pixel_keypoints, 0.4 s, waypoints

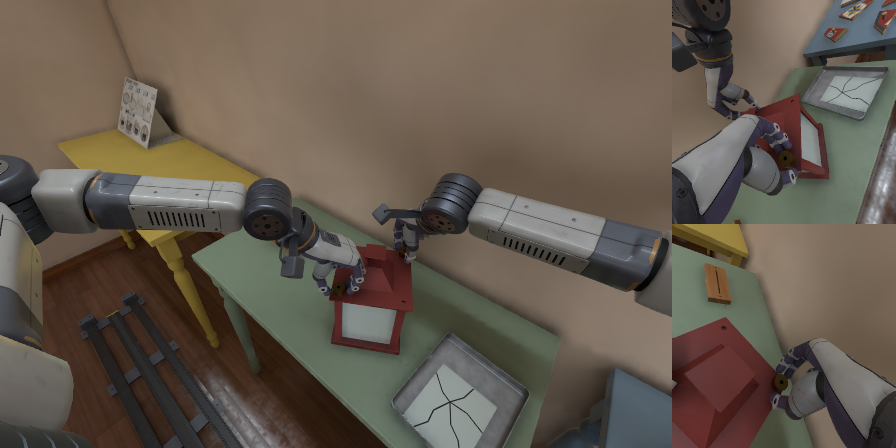R 153 59 637, 1 78 62, -9 -62 78, 28, tips 15 25 124, 24 68 125, 6 68 125, -10 43 61, -22 40 56. L 5 123 558, 0 78 62, -97 16 -20, 28, tips 15 -26 124, 24 -68 125, 6 -69 125, -10 -41 62, -21 -39 56. Base. Camera 1412, 0 -78 -62

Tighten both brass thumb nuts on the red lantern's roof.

R576472500575545511560530491t500500500i500500500m500501501r500498504l501499503 L502524501492606479510580520t500501500i500500500m500500500r500500502l500500502 B500500500
